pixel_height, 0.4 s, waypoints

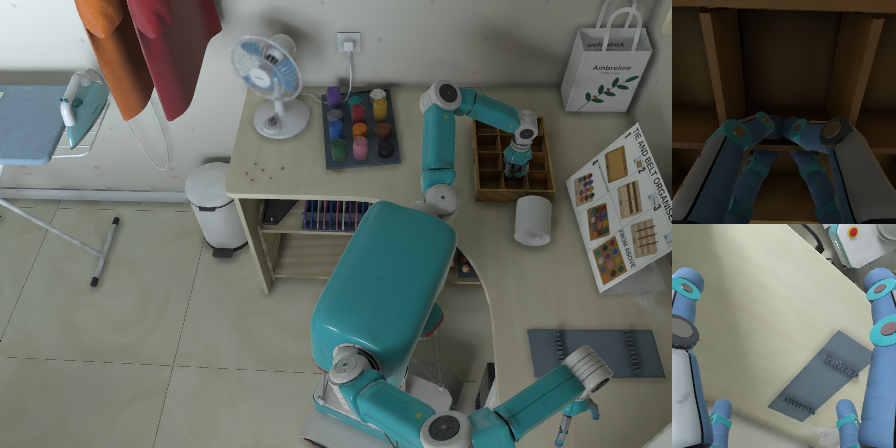R 389 1327 441, 0 100 0, 23 0 97, 126, tips 0 -73 123, 72 0 123, 0 72 123, -72 0 123. L 474 1570 1306, -1 100 1, 74 0 67, 6, tips 0 7 122, 7 0 123, 0 -12 122, -13 0 123. Base. Camera 1621, -6 81 58, 100 7 0

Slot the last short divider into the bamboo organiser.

R559408294t500500500m500500500r500500500 L512171050500500500514t500509500i510500499m500492500r493500500 B500500500
